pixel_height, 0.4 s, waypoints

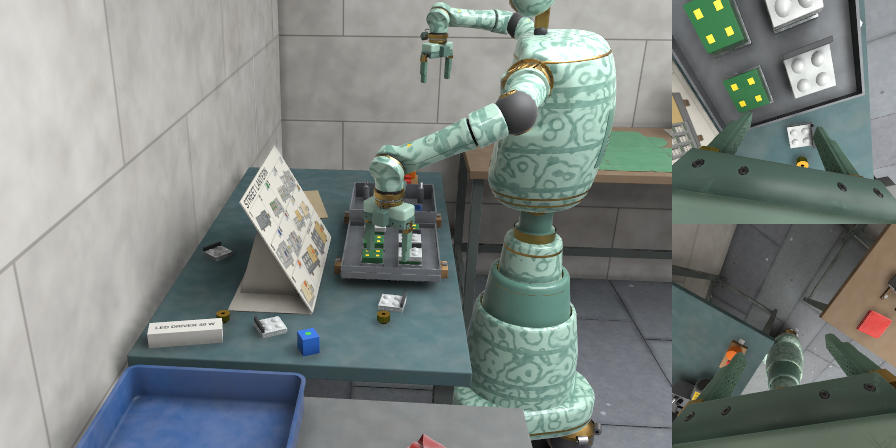R 352 483 2484, -1 100 0, 77 1 64, 110. L 121 691 1481, 1 100 1, 80 0 -60, 86. Base. Camera 792, 0 39 92, 100 0 0

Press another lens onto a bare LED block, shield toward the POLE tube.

R434076309 L391282058499455500500 B500500500
